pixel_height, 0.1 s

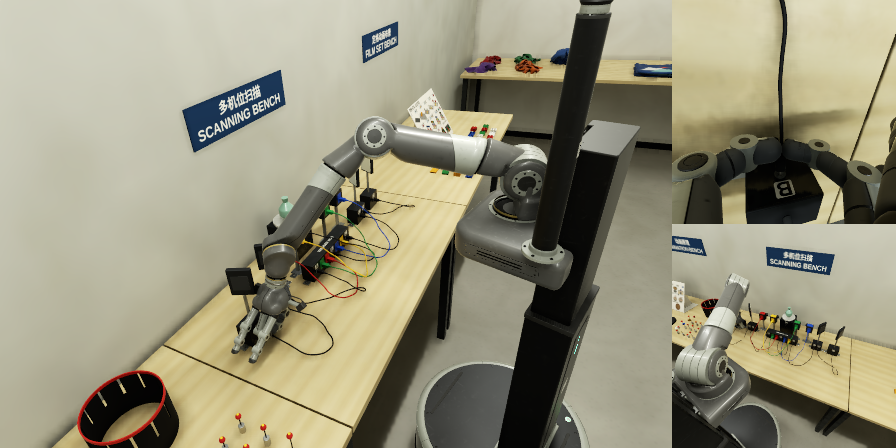R -271 922 894, -23 96 -17, -45 -26 -86, 0, tips 0 -15 158, 30 117 163, 0 8 160, -30 116 163. Base. Camera 956, -4 52 85, 100 8 0

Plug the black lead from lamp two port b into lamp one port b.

R268333035500500500500t500505498i500499501m500492496r500497503 B500500500
